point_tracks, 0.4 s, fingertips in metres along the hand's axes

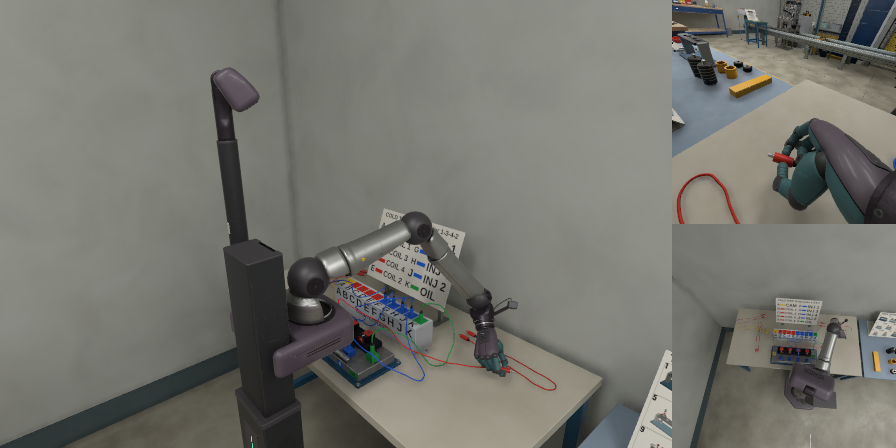R 511 453 1255, 46 89 2, -52 29 -80, 2, tips 18 34 106, 19 57 108, 6 45 63, -10 43 56, -22 42 51. Base. Camera 903, -4 -95 -32
0: (486.1, 337.5, 1.253)
1: (504.6, 370.4, 1.264)
2: (503.2, 374.6, 1.246)
3 thumb: (0.018, 0.034, 0.106)
4 index: (0.019, 0.057, 0.108)
5 middle: (0.006, 0.045, 0.063)
6 ring: (-0.010, 0.043, 0.056)
7 little: (-0.022, 0.042, 0.051)
base: (0.000, 0.000, 0.000)

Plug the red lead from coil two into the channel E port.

0: (474.3, 320.5, 1.269)
1: (491.1, 355.2, 1.275)
2: (491.0, 358.0, 1.256)
3 thumb: (0.019, 0.042, 0.102)
4 index: (0.021, 0.047, 0.103)
7 little: (-0.021, 0.041, 0.051)
